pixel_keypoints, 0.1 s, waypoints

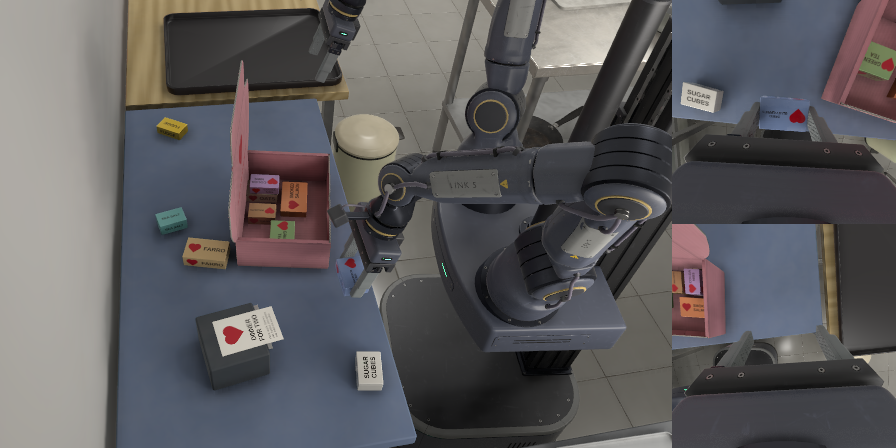R -38 -343 1323, -41 65 64, -16 -74 65, 91. L 28 85 1071, -35 68 65, -24 -73 64, 64. Base. Camera 926, 7 -67 -74

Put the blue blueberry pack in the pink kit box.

R504184500 L547477486513524486525577489 B500500500
